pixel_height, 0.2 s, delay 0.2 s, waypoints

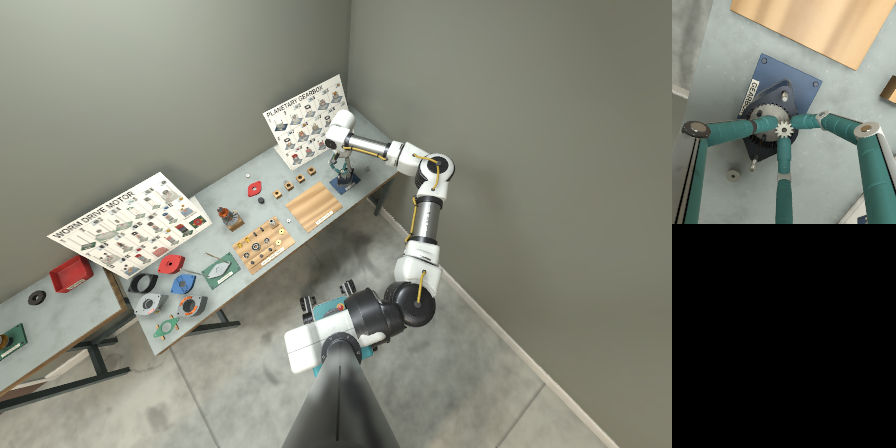R 29 922 629, 2 100 -1, -55 1 84, 16, tips 0 -14 200, 13 7 199, -12 7 199. Base. Camera 1013, 0 93 36, 100 0 0

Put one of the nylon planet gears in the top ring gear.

R341170086500501500486t500503499i497498499m504497499 B500500500
